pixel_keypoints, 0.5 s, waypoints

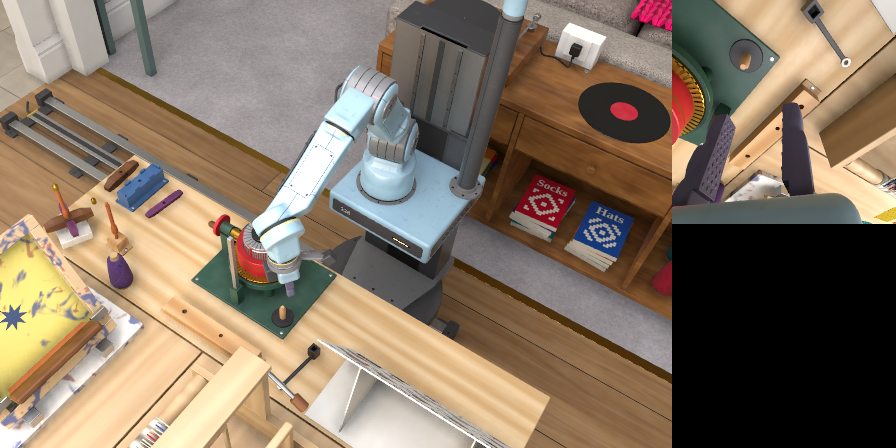R -98 137 1465, 6 68 73, 33 68 -65, 40. Base. Camera 1423, 4 -63 -77

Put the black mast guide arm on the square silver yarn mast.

R492630547480662541500686553 B500500500
